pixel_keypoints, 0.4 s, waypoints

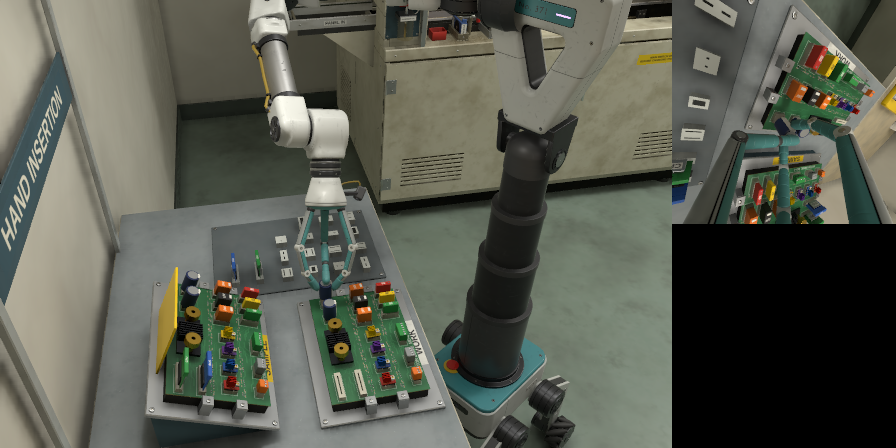R -20 113 1190, 0 99 11, 7 10 -99, 25, tips 0 19 187, 15 9 200, -17 9 201. Base. Camera 892, -1 -79 -61

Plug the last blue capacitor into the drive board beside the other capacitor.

R490496502489587496490591508t500500501i488499497m513499497 B500500500
